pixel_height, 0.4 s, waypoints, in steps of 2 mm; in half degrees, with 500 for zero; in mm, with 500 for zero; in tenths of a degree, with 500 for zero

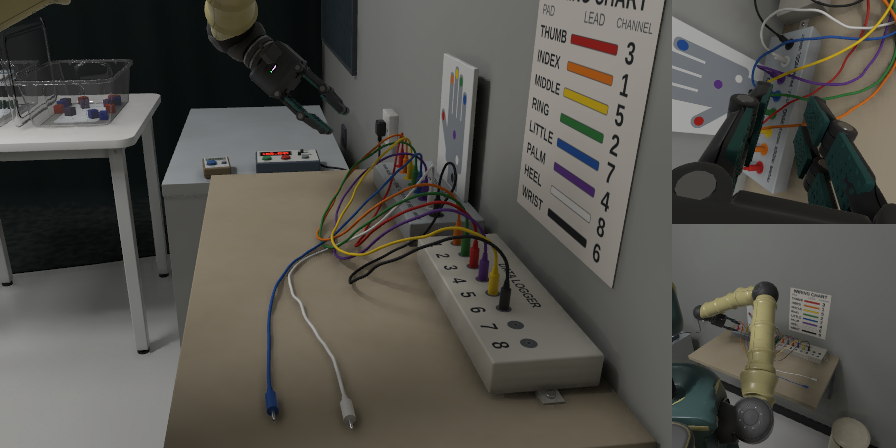R -12 251 1089, 73 59 -35, -64 77 -5, 32. Base. Camera 1219, 0 38 92, 100 0 0

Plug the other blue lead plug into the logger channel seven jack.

R314117486534534521500 B500500500
